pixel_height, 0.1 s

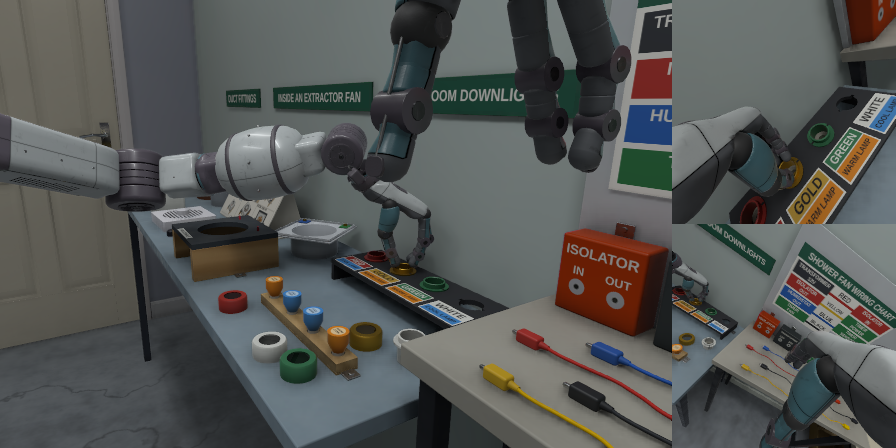R 90 23 274, 0 100 0, 86 0 50, 119, tips 21 -14 152, 30 130 154, 6 130 155. L 141 302 885, 3 100 1, -99 3 -16, 16, tips 21 -40 153, 29 -75 155, 5 -78 155. Base. Camera 379, 0 25 97, 100 -1 0

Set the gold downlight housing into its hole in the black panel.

R491144356500500500500t500500500 L403261067500500501485t501498498i500499498m501497499
